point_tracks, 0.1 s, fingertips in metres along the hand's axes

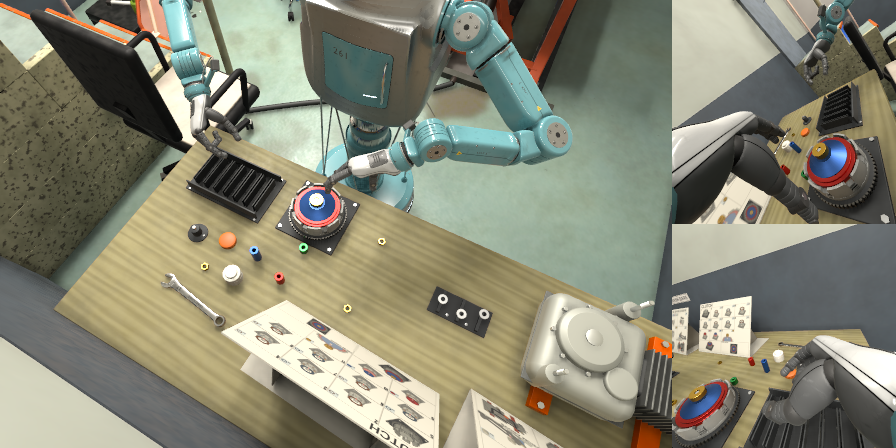R -273 -201 996, 70 60 38, -47 79 -39, 28, tips 15 17 124, 15 76 125, 6 43 74. L 36 -89 928, -32 48 82, 92 -3 38, 96, tips 15 12 123, 24 -106 124, 6 -106 126. Base. Camera 977, -1 -44 -90
0: (188.8, 111.1, 0.950)
1: (233.7, 137.9, 1.005)
2: (222.9, 151.2, 0.987)
3 thumb: (0.015, 0.017, 0.124)
4 index: (0.015, 0.076, 0.125)
5 middle: (0.006, 0.043, 0.074)
10: (370.2, 154.2, 0.830)
11: (371.8, 185.9, 0.950)
12: (327.6, 185.4, 0.906)
13 thumb: (0.015, 0.012, 0.123)
14 index: (0.024, -0.106, 0.124)
15 middle: (0.006, -0.106, 0.126)
base: (0.000, 0.000, 0.000)

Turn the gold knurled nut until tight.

done
